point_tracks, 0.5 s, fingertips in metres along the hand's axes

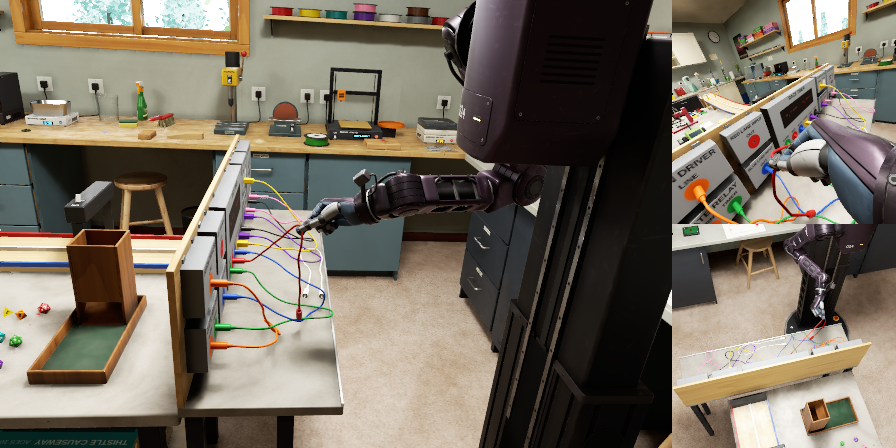R -60 15 921, -78 62 -9, -39 -36 85, 0, tips 22 41 104, 15 40 104, 5 37 57, -8 34 51, -18 34 46. Base. Camera 611, 6 -93 -38
0: (352.5, 191.4, 0.932)
1: (304.9, 233.0, 0.913)
2: (301.3, 229.0, 0.929)
3 thumb: (0.022, 0.041, 0.104)
4 index: (0.015, 0.040, 0.104)
5 middle: (0.005, 0.037, 0.057)
6 ring: (-0.008, 0.034, 0.051)
7 little: (-0.018, 0.034, 0.046)
base: (0.000, 0.000, 0.000)

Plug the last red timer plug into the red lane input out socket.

0: (349.8, 184.3, 0.925)
1: (300.5, 224.5, 0.905)
2: (297.1, 220.5, 0.922)
3 thumb: (0.014, 0.046, 0.102)
4 index: (0.015, 0.034, 0.102)
5 middle: (0.005, 0.037, 0.058)
